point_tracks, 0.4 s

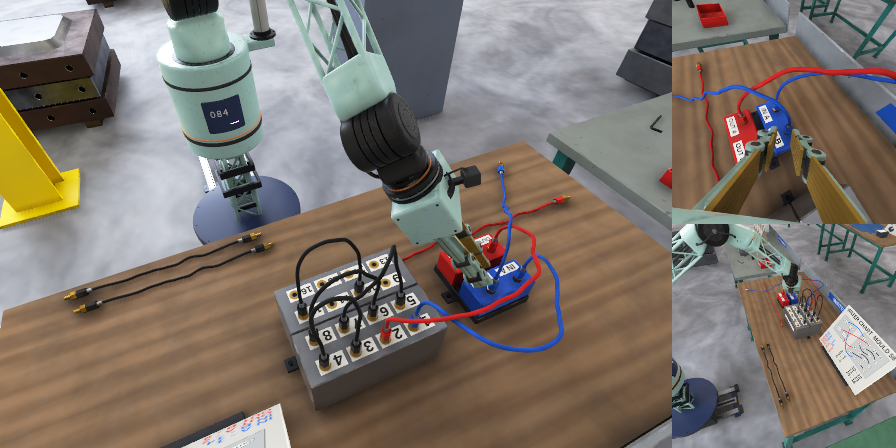R 261 82 724, 59 61 53, -15 73 -67, 28. Base. Camera 721, -3 -68 -73
0: (448.3, 228.2, 0.660)
1: (475.7, 257.3, 0.740)
2: (478.1, 278.3, 0.708)
base: (0.000, 0.000, 0.000)

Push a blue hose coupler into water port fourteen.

0: (457.7, 200.5, 0.678)
1: (474.7, 237.4, 0.762)
2: (472.8, 256.9, 0.730)
